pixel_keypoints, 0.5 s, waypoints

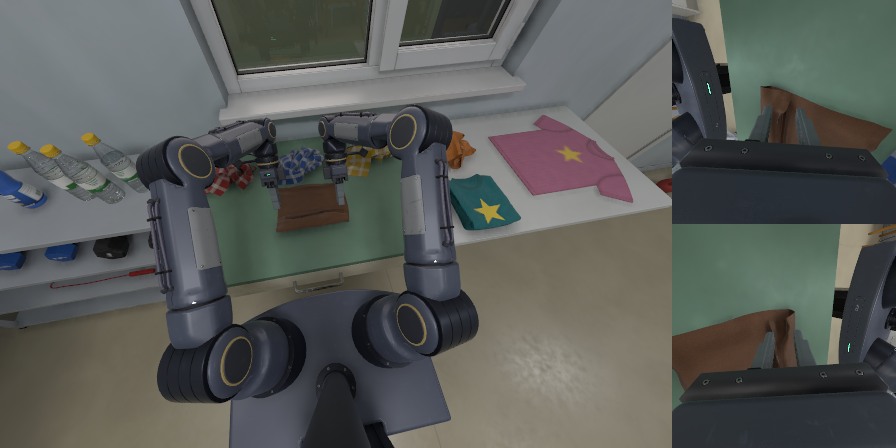R 15 -81 751, 11 91 41, 14 39 -91, 26. L -195 -67 743, 11 91 41, -14 -39 91, 32. Base. Head -10 60. Camera 1432, 0 -49 -87

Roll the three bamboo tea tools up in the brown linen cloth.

R499386482497418544501435562 L430397470438428532440447555 B500500500
